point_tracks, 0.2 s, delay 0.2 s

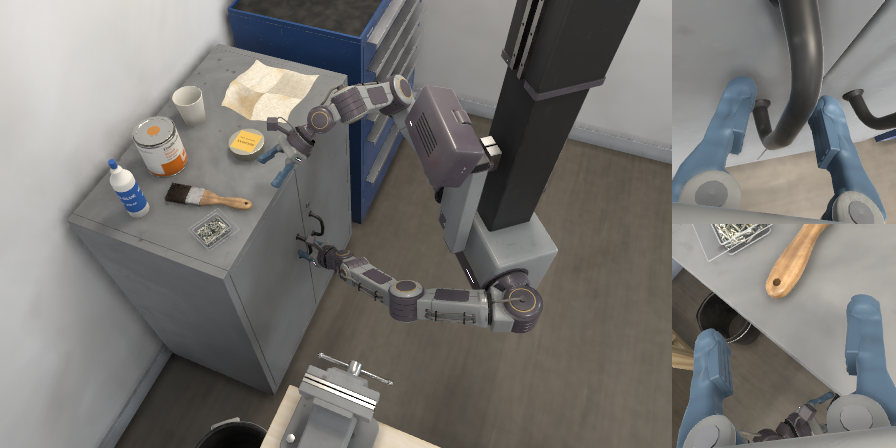R -159 -128 1271, -71 64 28, -44 -72 53, 72. L -87 77 1644, -62 -20 76, 68 -62 40, 34. Camera 1464, -4 -57 -82
0: (303.8, 135.4, 1.237)
1: (276.5, 182.9, 1.247)
2: (262.1, 157.3, 1.295)
10: (330.6, 257.0, 1.553)
11: (313.0, 242.1, 1.655)
12: (300.9, 253.1, 1.634)

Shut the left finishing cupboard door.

0: (303.8, 135.5, 1.237)
1: (276.5, 183.0, 1.246)
2: (262.1, 157.4, 1.295)
10: (334.7, 259.6, 1.542)
11: (316.7, 244.4, 1.643)
12: (304.6, 255.6, 1.622)
